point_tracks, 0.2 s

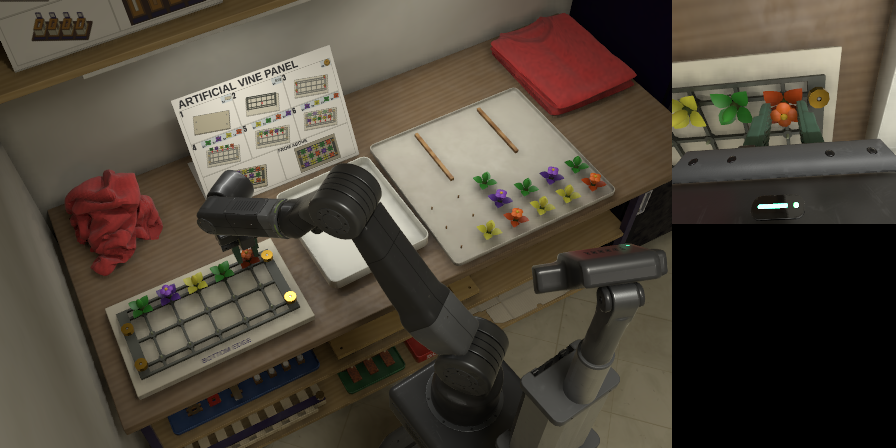R -207 70 1787, 5 61 79, 89 -39 24, 29. Base. Camera 1520, -5 -61 -79
0: (237.9, 221.7, 1.691)
1: (236.0, 257.4, 1.781)
2: (255.4, 249.1, 1.792)
base: (0.000, 0.000, 0.000)

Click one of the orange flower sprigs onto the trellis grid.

0: (238.5, 224.0, 1.698)
1: (242.2, 257.0, 1.791)
2: (250.4, 253.5, 1.796)
